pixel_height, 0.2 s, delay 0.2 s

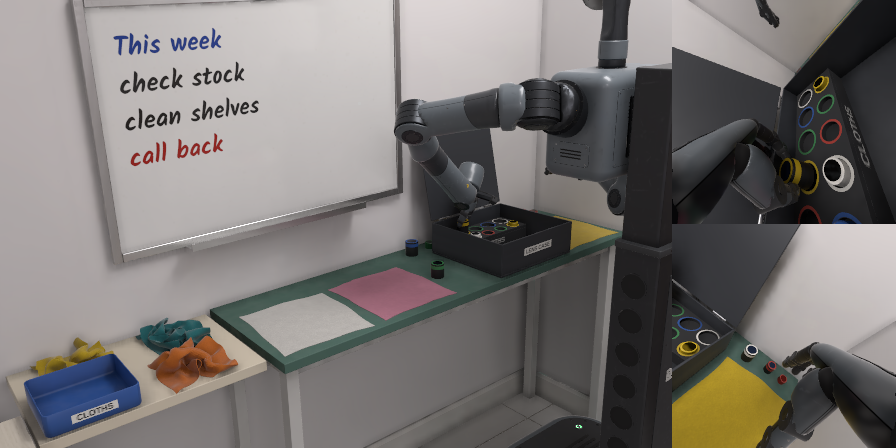R 718 544 2130, 0 100 0, -58 0 81, 96, tips 17 -13 122, 29 106 123, 6 107 125, -18 107 121. L 363 644 1997, -28 93 25, -41 12 -90, 17, tips 17 -23 123, 26 -69 125, 6 -45 64, -14 -43 56. Base. Camera 740, -1 30 95, 100 5 0

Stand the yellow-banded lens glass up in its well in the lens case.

R563172196 L461220092500500500485t503486497i499514496m500501501r500500500 B500500500
